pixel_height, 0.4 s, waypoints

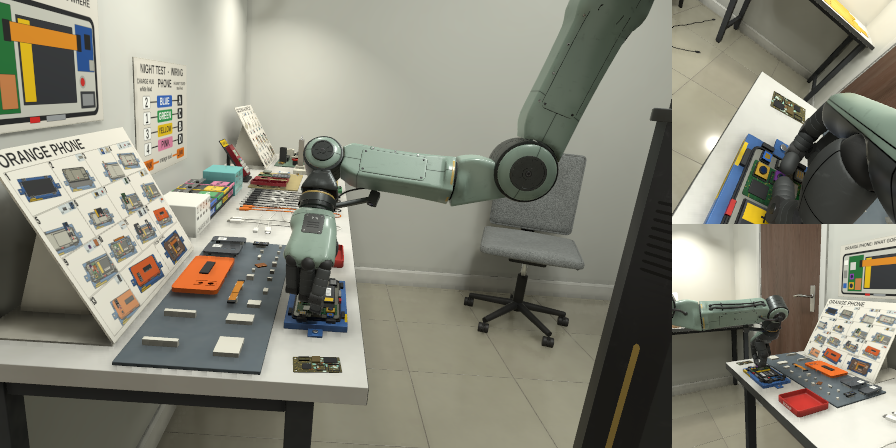R -6 354 729, 0 100 0, -10 0 -99, 0, tips 23 44 129, 25 68 131, 8 54 76, -13 52 67. Base. Camera 376, 2 27 96, 100 -8 0

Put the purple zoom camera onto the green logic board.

R315308020500499500501t500504498i501496498m500499501r500499501 B500500500
